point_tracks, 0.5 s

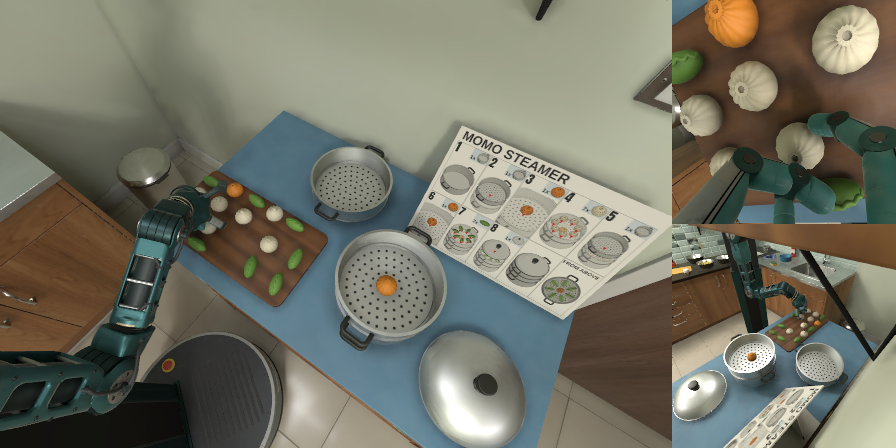R -342 -13 809, -4 20 98, 10 98 -19, 47, tips 0 29 106, 29 17 153, -29 17 153. Base. Camera 739, 1 -49 -87
0: (186.4, 206.6, 0.691)
1: (205.8, 205.7, 0.815)
2: (206.2, 230.4, 0.802)
3: (0.000, 0.029, 0.106)
4: (0.029, 0.017, 0.153)
5: (-0.029, 0.017, 0.153)
base: (0.000, 0.000, 0.000)

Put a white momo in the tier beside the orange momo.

0: (186.4, 206.6, 0.691)
1: (205.9, 209.0, 0.814)
2: (206.1, 226.9, 0.804)
4: (0.019, 0.011, 0.151)
5: (-0.018, 0.010, 0.150)
base: (0.000, 0.000, 0.001)
